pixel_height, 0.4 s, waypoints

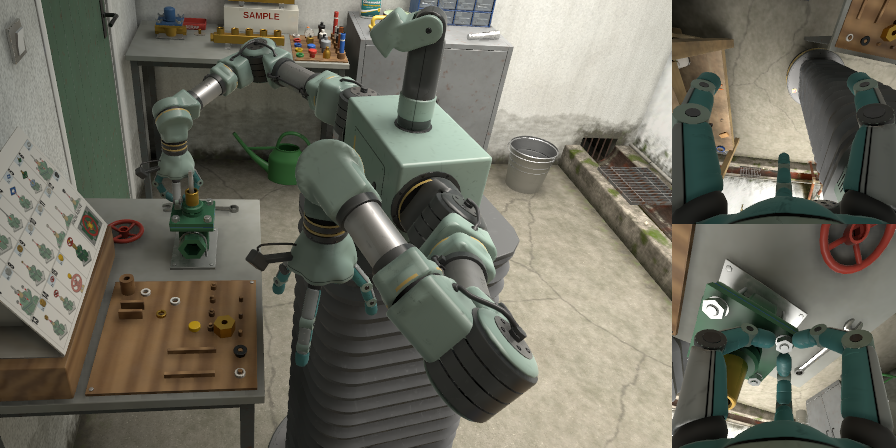R -326 856 1267, 0 100 0, -18 0 98, 22, tips 0 -19 132, 16 10 132, -16 10 132. L 25 601 627, 0 100 0, -73 0 68, 142, tips 0 82 147, 71 -41 147, -71 -41 147. Base. Camera 967, 5 57 82, 100 -9 0

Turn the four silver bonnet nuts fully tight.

R178202111500500500491t500504500i497497500m504498500 L316314366 B500500500
